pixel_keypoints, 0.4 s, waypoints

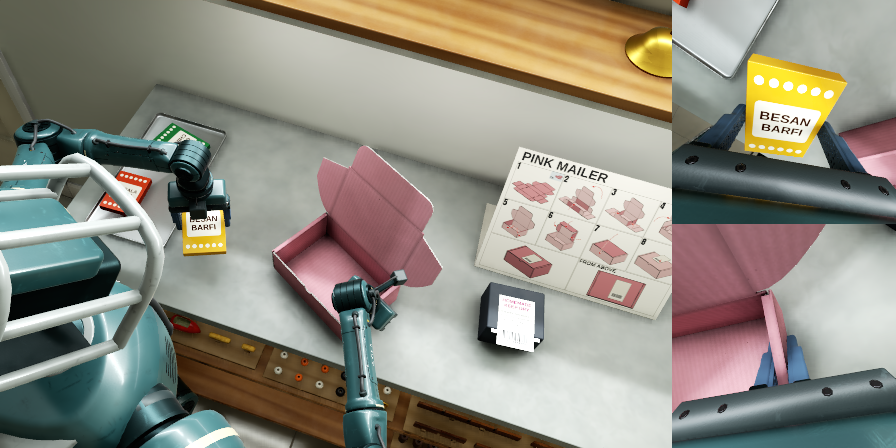R 94 177 1266, 31 21 93, 67 65 -37, 10. L -283 -5 1256, -8 53 84, 99 -7 14, 89. Base. Camera 1186, 7 -54 -84

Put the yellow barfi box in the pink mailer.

R528614500539616499546626501 L433470488456506495410530483 B500500500
